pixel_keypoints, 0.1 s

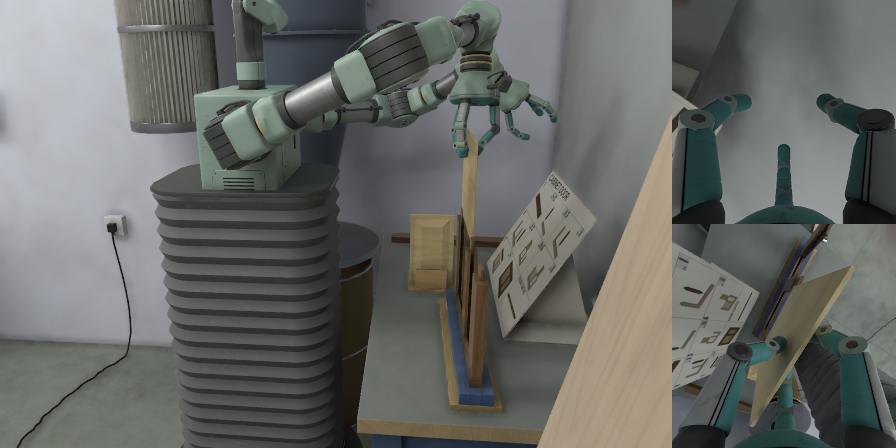R 268 -145 1087, -1 100 9, -99 -2 13, 29, tips 0 -5 145, 26 17 147, -26 17 146. L 559 -281 1528, 75 60 29, 27 -67 69, 82, tips 0 49 147, 42 -25 147, -42 -25 147. Base. Camera 600, -2 -95 -31

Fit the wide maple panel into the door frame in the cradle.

R636306503644399505625399503t500512494i500491498m502490498 L672303500700331502700363498t500500500i500500500m500500500 B500500500
